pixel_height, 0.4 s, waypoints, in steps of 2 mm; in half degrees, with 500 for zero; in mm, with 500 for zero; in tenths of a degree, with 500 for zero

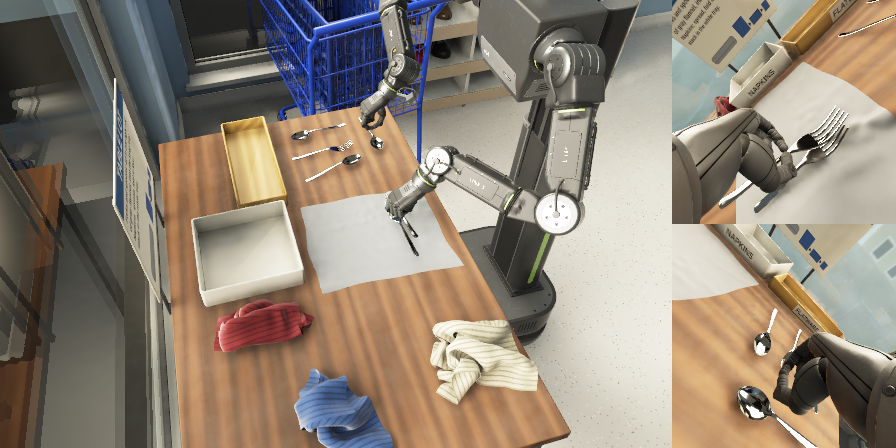R 75 1030 1325, 0 100 0, -95 0 -31, 0, tips 14 33 90, 16 42 91, 6 37 54, -8 36 48, -19 35 43. L 133 1058 999, 0 100 1, 97 0 24, 0, tips 15 -31 90, 16 -44 92, 6 -38 54, -8 -35 49, -18 -34 44. Base. Camera 1906, -2 74 68, 100 3 0

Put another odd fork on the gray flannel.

R372128439501499500501t501504498i501496498m500500500r500500500l501499501 L400220416499491500501t501495497i501503498m500500500r500501501l501501500 B500500500
